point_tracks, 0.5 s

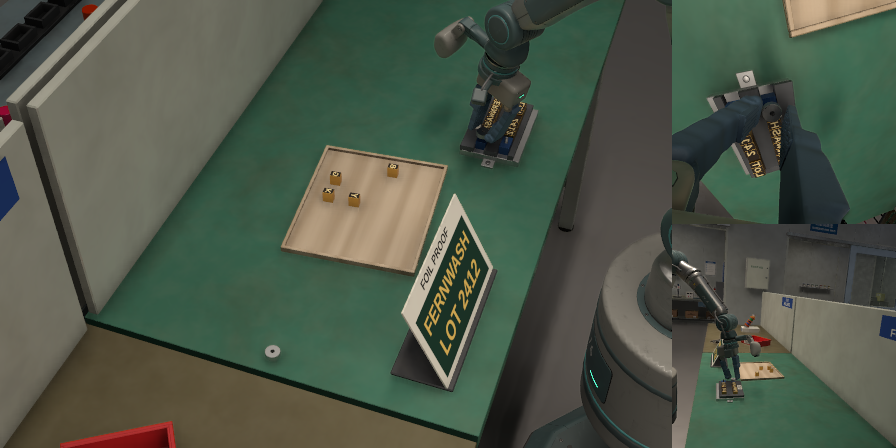R 262 -185 1842, -13 58 80, -67 -65 37, 27. Base. Camera 1225, -3 -71 -70
0: (494.4, 76.3, 1.746)
1: (487.1, 130.1, 1.834)
2: (468.6, 114.3, 1.851)
base: (0.000, 0.000, 0.000)

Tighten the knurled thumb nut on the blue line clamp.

0: (495.7, 70.8, 1.757)
1: (487.9, 126.3, 1.841)
2: (463.9, 125.0, 1.828)
